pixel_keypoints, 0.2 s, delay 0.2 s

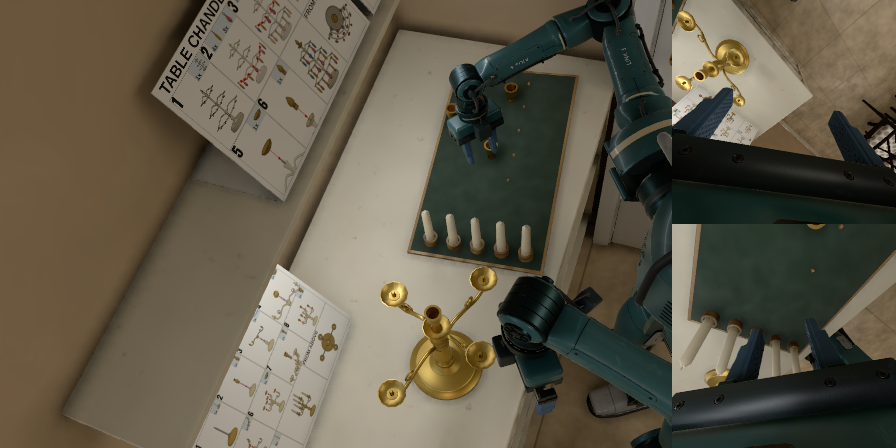R 329 -161 1703, 29 62 73, 89 -46 4, 48. L 268 198 1049, 21 48 85, 22 83 -52, 110. Base. Camera 1626, -21 -48 -85

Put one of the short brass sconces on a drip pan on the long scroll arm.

R645307554640374551666357549 L691665500 B500500500
